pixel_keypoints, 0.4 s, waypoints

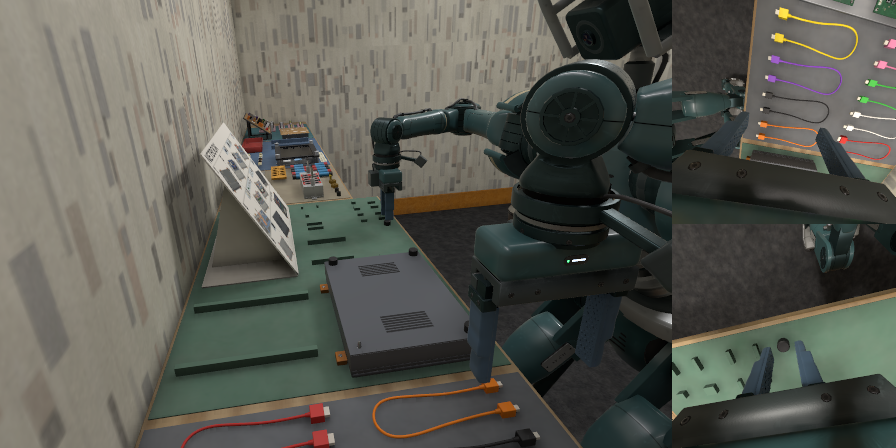R 132 -29 1063, 5 93 36, 15 35 -93, 30. L 174 115 358, 5 92 38, -99 10 -11, 90. Base. Camera 407, -5 -93 -37

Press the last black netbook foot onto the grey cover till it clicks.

R549424507547486506552496506 B500500500
